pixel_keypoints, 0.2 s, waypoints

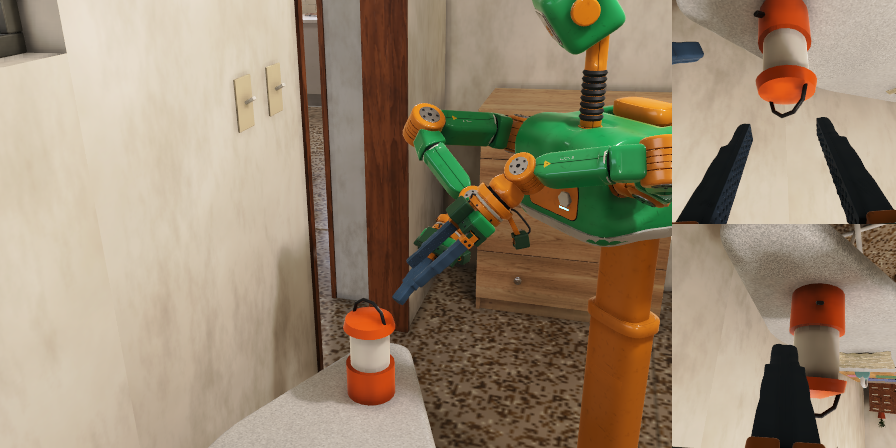R 119 133 1274, -62 76 -21, 60 28 -75, 0. L 135 74 1138, -71 67 24, 7 40 -91, 56. Camera 1608, -4 -93 -37

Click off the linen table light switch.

R590498507546565511552570511 L646461487604565482590526496
